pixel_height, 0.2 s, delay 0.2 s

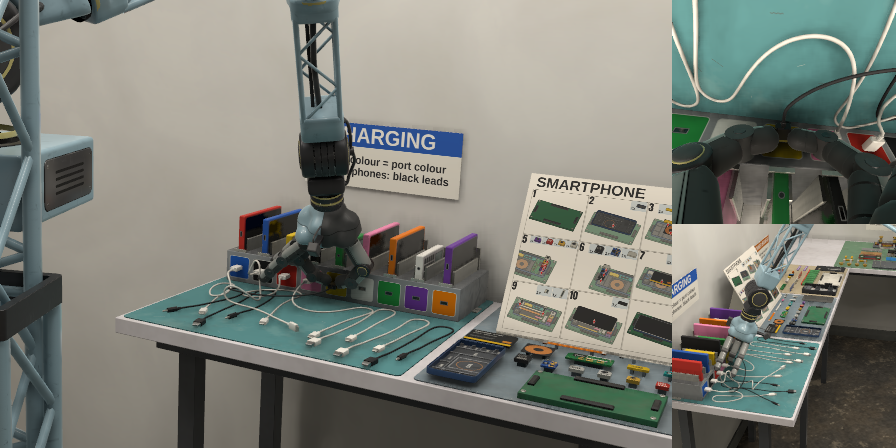R 17 459 1707, 10 93 36, -95 -2 33, 8, tips 0 -17 159, 30 126 155, 0 14 161, -30 126 156. Camera 495, 1 20 98, 100 -5 0

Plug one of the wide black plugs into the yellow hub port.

R333282036499501500492t500511493i500500500m500482490r500502498
